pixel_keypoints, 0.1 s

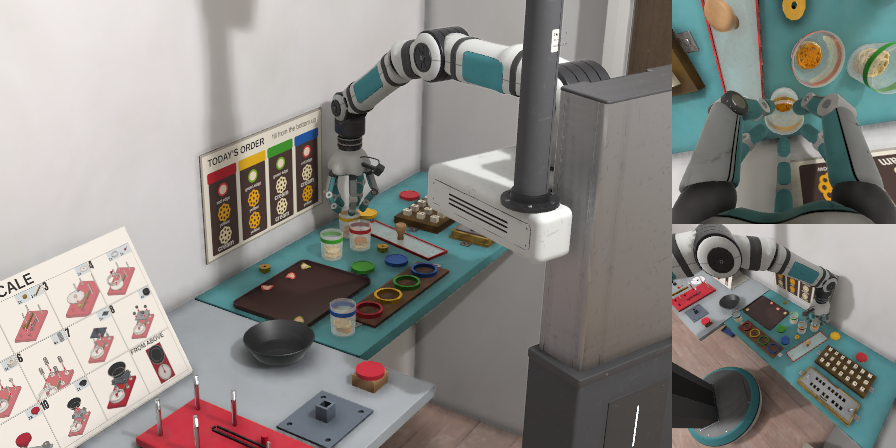R 34 -46 2357, 0 92 40, -98 -7 17, 44, tips 0 -30 146, 29 -9 146, 18 25 147, -18 24 146, -29 -9 146. Base. Camera 971, -1 -92 -40

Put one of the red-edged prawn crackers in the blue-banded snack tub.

R512398497524469498501466497t500502500i498500500m498498500r501499500l500500500
